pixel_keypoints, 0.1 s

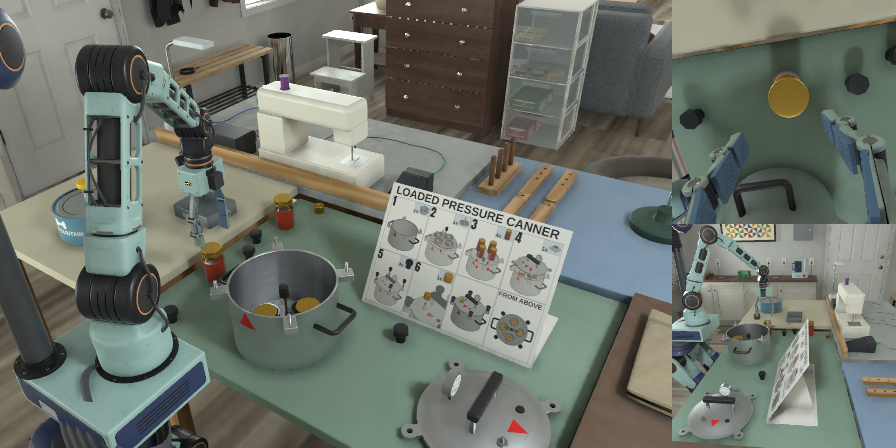R -304 16 1448, 4 85 52, 48 -48 74, 84. Base. Camera 1692, -4 -85 -53

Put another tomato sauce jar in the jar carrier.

R365447516359526516386495515 B500500500
